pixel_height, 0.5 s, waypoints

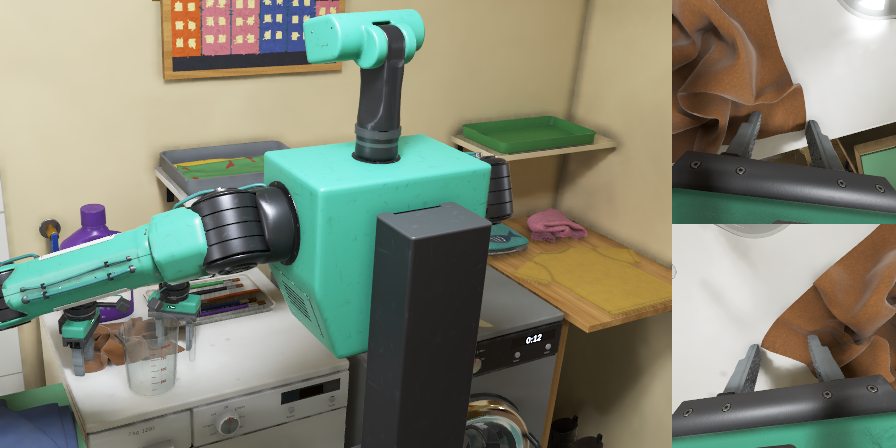R -328 979 1630, -2 100 0, -99 -2 11, 55. L -509 978 1529, 0 100 1, -4 1 -100, 53. Base. Camera 991, 2 38 93, 100 -5 0

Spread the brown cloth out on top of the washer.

R175343009500500500489 L083363008499500500492 B500500500
